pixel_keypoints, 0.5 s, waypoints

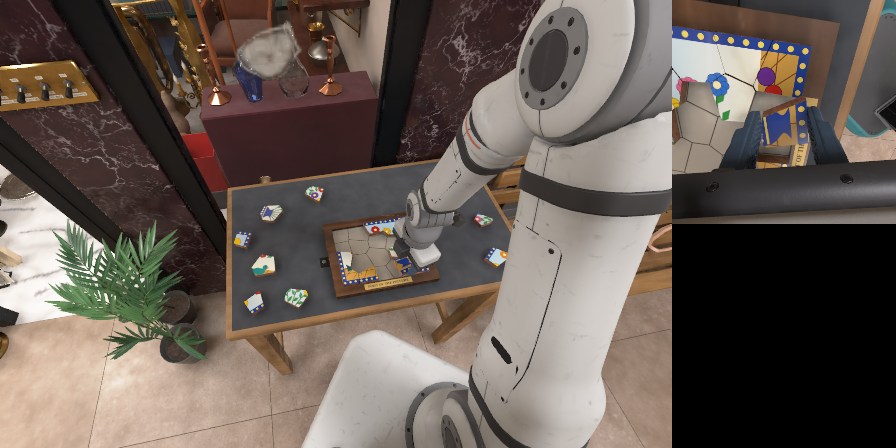R 172 92 745, 1 54 84, 40 77 -50, 39. Base. Head 26 57. Camera 739, 0 -55 -84

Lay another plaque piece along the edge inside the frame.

R559523504548545503553575506 B500500500 E499500
